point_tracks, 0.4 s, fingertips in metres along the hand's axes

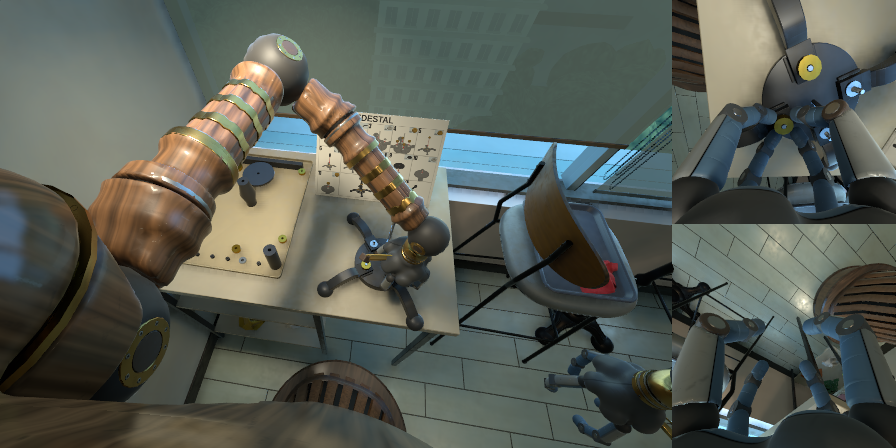R 557 394 659, 0 55 84, -95 -26 17, 80, tips 0 -50 179, 50 0 179, 0 50 179, -50 0 179. L 170 144 833, -6 42 90, -72 -65 26, 29, tips 0 26 177, 24 -4 177, -4 -23 177, -24 3 177. Base. Camera 1702, 0 -55 -84
0: (620.4, 391.0, 0.559)
1: (601.0, 401.9, 0.650)
2: (553.6, 386.2, 0.667)
3 thumb: (0.000, -0.050, 0.179)
4 index: (0.050, 0.000, 0.179)
5 middle: (0.000, 0.050, 0.179)
6 ring: (-0.050, 0.000, 0.179)
10: (404.9, 259.9, 0.724)
11: (386.9, 266.8, 0.839)
12: (399.9, 278.5, 0.826)
13 thumb: (0.000, 0.026, 0.177)
14 index: (0.024, -0.004, 0.177)
15 middle: (-0.004, -0.023, 0.177)
16 ring: (-0.024, 0.003, 0.177)
base: (0.000, 0.000, 0.000)

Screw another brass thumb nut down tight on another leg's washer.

0: (620.5, 391.0, 0.558)
1: (601.0, 401.9, 0.650)
2: (553.7, 386.2, 0.667)
10: (405.6, 259.6, 0.721)
11: (384.7, 269.6, 0.831)
12: (402.9, 275.1, 0.828)
13 thumb: (0.000, 0.027, 0.179)
14 index: (0.027, -0.001, 0.178)
15 middle: (-0.002, -0.027, 0.178)
16 ring: (-0.027, 0.000, 0.178)
